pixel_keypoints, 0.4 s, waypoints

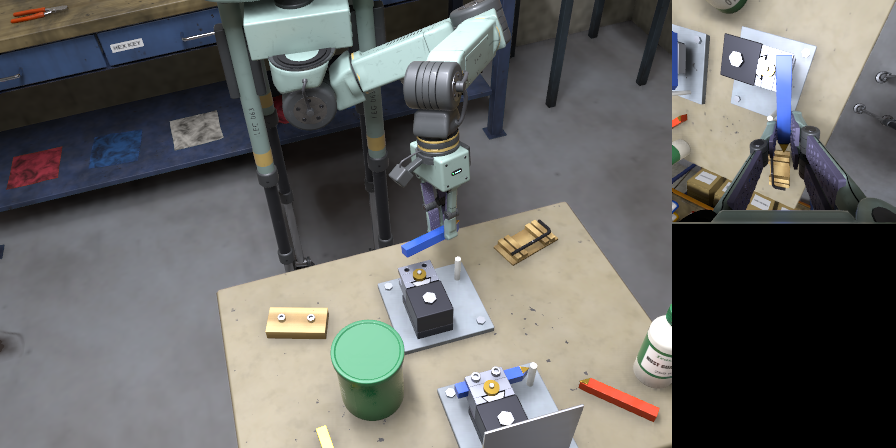R 179 2 1056, 16 81 56, -47 -44 77, 15. Base. Camera 903, -11 -68 -72

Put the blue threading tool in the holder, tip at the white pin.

R588445535596541535592531525 B500500500
